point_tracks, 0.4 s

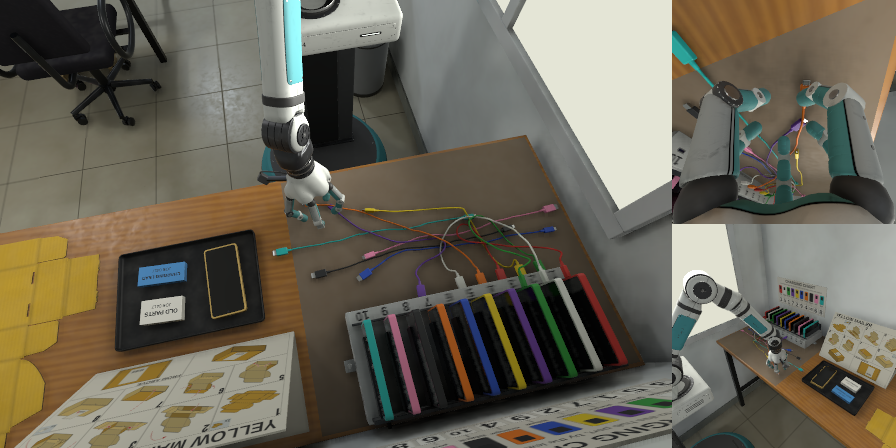R -43 -36 829, 19 53 83, 87 -48 10, 61, tips 0 -39 147, 35 -11 146, 23 31 147, -23 31 147, -37 -11 146. Base. Camera 1599, -2 -39 -92
0: (304.0, 176.6, 0.730)
1: (302.4, 216.2, 0.825)
2: (331.8, 200.2, 0.834)
3: (0.000, -0.039, 0.147)
4: (0.035, -0.011, 0.146)
5: (0.023, 0.031, 0.147)
6: (-0.023, 0.031, 0.147)
7: (-0.037, -0.011, 0.146)
base: (0.000, 0.000, 0.000)

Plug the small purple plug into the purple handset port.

0: (307.4, 169.9, 0.739)
1: (304.0, 209.5, 0.834)
2: (334.5, 196.3, 0.840)
4: (0.039, -0.013, 0.148)
5: (0.023, 0.032, 0.147)
6: (-0.024, 0.032, 0.147)
7: (-0.038, -0.011, 0.147)
